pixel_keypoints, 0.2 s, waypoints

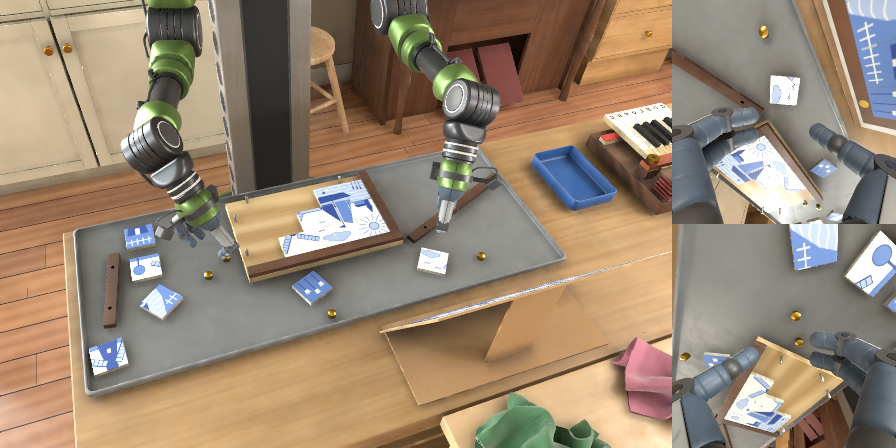R -237 47 1085, 3 65 76, -81 -43 40, 50, tips 0 -34 131, 12 33 132, -12 33 132. L 207 -9 1115, -4 67 74, -26 71 -66, 50, tips 0 34 131, 12 -33 132, -12 -33 132. Base. Camera 1704, 4 -68 -73

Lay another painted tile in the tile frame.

R281530399306615402292578412t500500500i500499500m500500501 L617423500602509502607475498t500500500i500500501m500501500 B500500500
